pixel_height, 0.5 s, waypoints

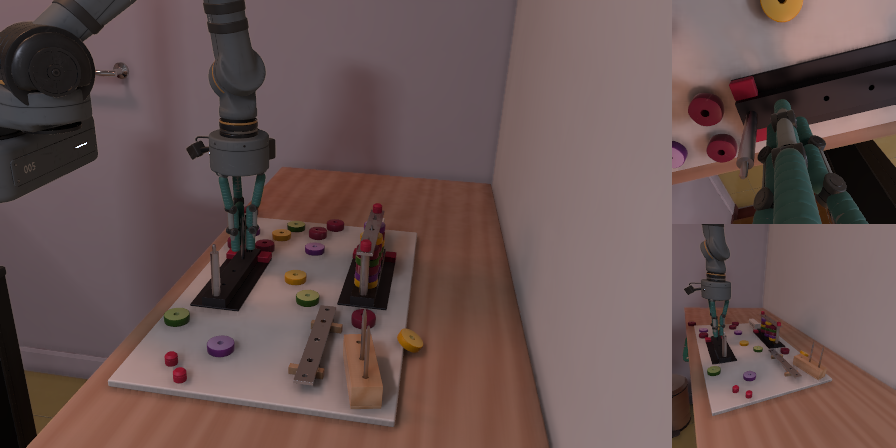R -155 438 978, 0 100 1, 34 1 -94, 15. Base. Camera 504, 1 38 93, 100 -3 0

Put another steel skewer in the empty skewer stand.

R242187170500500500499 B500500500
